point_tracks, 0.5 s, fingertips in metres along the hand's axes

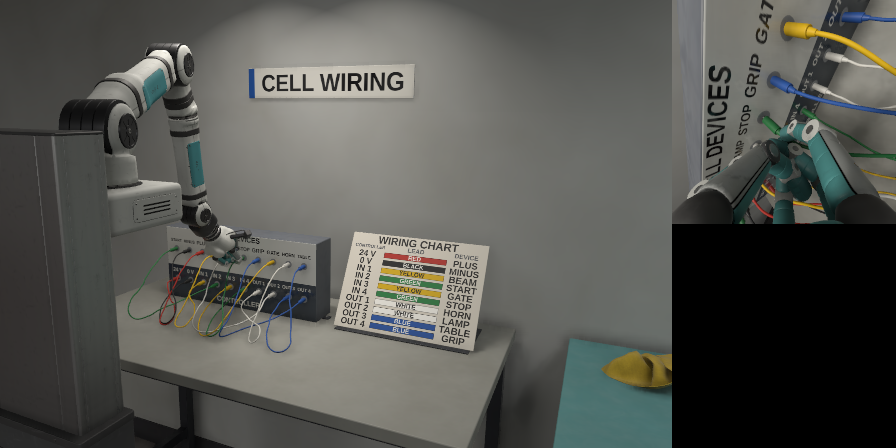R -317 113 1735, 30 57 77, -78 60 -14, 15, tips 0 28 98, 6 -3 143, -7 -11 122, -3 4 142, -26 -8 109. Base. Camera 643, 1 -98 -20
0: (216.1, 238.1, 1.643)
1: (238.3, 255.6, 1.737)
2: (229.3, 262.4, 1.732)
3 thumb: (0.000, 0.028, 0.098)
4 index: (0.006, -0.003, 0.143)
5 middle: (-0.007, -0.011, 0.122)
6 ring: (-0.003, 0.004, 0.142)
7 little: (-0.026, -0.008, 0.109)
base: (0.000, 0.000, 0.000)

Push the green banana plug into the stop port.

0: (218.8, 236.4, 1.655)
1: (241.0, 253.5, 1.750)
2: (231.5, 260.7, 1.745)
3 thumb: (0.000, 0.028, 0.100)
4 index: (-0.003, 0.001, 0.136)
5 middle: (-0.009, -0.013, 0.118)
6 ring: (0.004, -0.005, 0.134)
7 little: (-0.026, -0.008, 0.108)
